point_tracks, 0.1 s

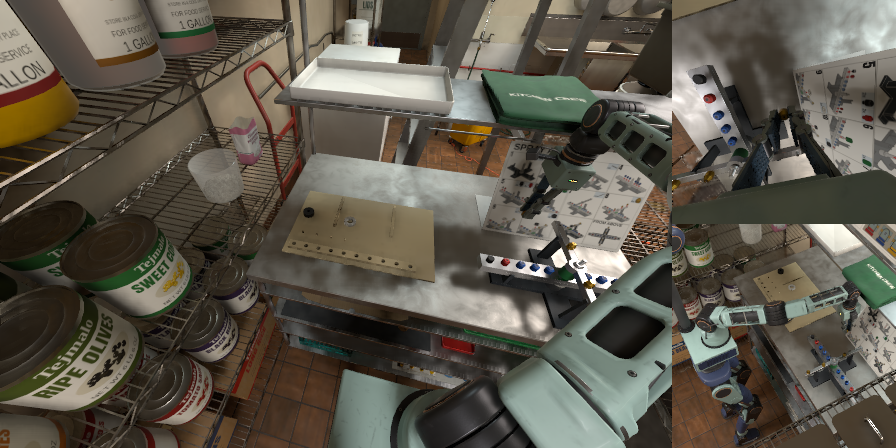R 565 -42 726, 1 62 78, 23 -76 60, 16. Base. Camera 677, 0 -66 -75
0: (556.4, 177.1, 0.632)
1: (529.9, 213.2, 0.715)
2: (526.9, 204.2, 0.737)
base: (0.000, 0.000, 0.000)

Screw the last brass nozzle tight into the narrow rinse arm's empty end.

0: (556.8, 177.3, 0.632)
1: (529.4, 211.3, 0.720)
2: (527.8, 206.3, 0.732)
base: (0.000, -0.027, 0.001)
